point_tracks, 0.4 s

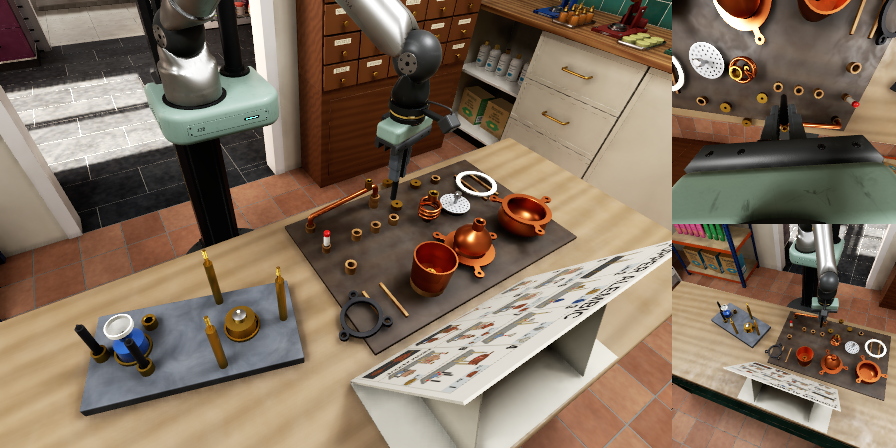R 123 -103 744, -2 73 69, -70 48 -53, 11. Base. Camera 588, 4 -72 -69
0: (405.9, 116.0, 0.661)
1: (401.3, 168.4, 0.752)
2: (391.7, 174.8, 0.735)
base: (0.000, 0.000, 0.000)

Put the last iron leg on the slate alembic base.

0: (374.4, 99.1, 0.595)
1: (371.3, 160.1, 0.683)
2: (363.4, 164.0, 0.673)
